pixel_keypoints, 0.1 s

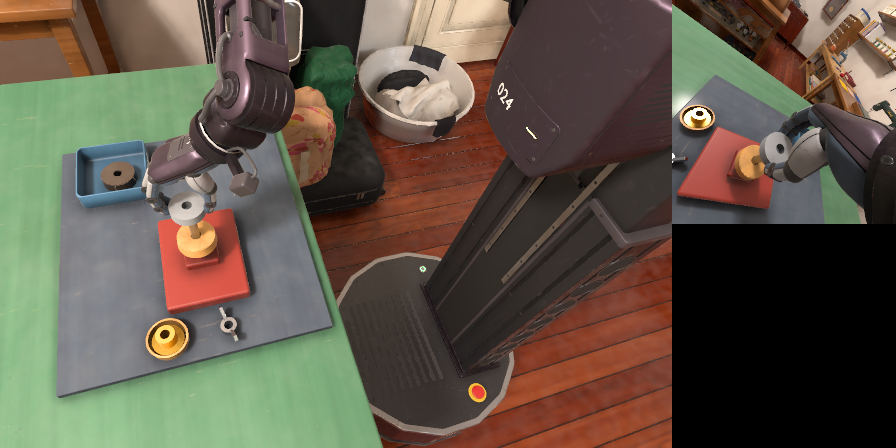R -196 -25 579, -10 55 83, -99 -4 -10, 39, tips 13 13 105, 20 65 105, 6 64 105, -9 35 47, -18 35 43. Base. Camera 653, 10 -55 -83

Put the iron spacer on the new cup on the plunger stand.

R332375503368472502334470504t501516497i499493499m500492498r500500500l501499501 B500500500
